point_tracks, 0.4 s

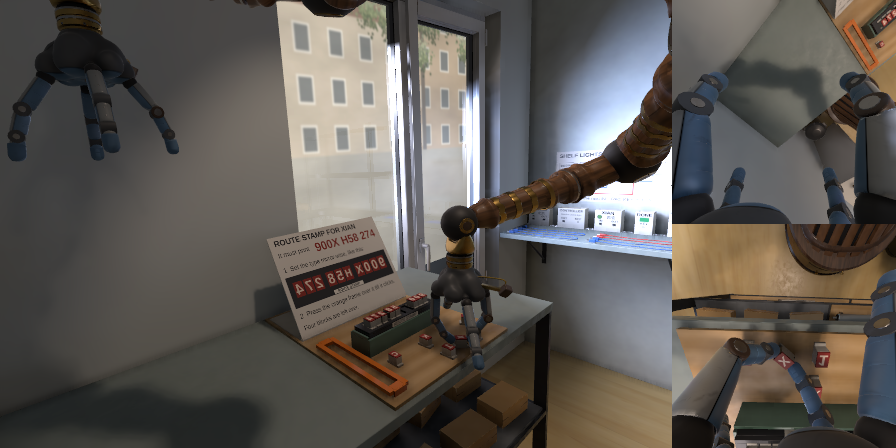R 306 275 857, 7 98 18, -99 6 10, 25, tips 0 -22 179, 144 0 159, 0 22 179, -146 0 157. L -396 -130 594, 8 98 18, 78 -17 60, 195, tips 0 110 179, 110 0 179, 0 -110 179, -110 0 179. Base. Camera 483, -8 -98 -18
0: (458.9, 288.6, 0.836)
1: (468.8, 334.7, 0.855)
2: (450.2, 335.2, 0.859)
3: (0.000, -0.022, 0.179)
4: (0.144, 0.000, 0.159)
5: (0.000, 0.022, 0.179)
6: (-0.146, 0.000, 0.157)
10: (87.9, 72.1, 0.572)
11: (169.6, 144.6, 0.659)
12: (18.1, 149.5, 0.528)
13: (0.000, 0.110, 0.179)
14: (0.110, 0.000, 0.179)
15: (0.000, -0.110, 0.179)
16: (-0.110, 0.000, 0.179)
base: (0.000, 0.000, 0.000)

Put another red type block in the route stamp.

0: (458.7, 285.8, 0.836)
1: (467.6, 331.9, 0.855)
2: (451.1, 332.5, 0.859)
3: (0.000, -0.021, 0.178)
5: (0.000, 0.019, 0.177)
6: (-0.142, 0.000, 0.161)
10: (87.9, 72.2, 0.573)
11: (169.7, 144.6, 0.659)
12: (18.2, 149.5, 0.529)
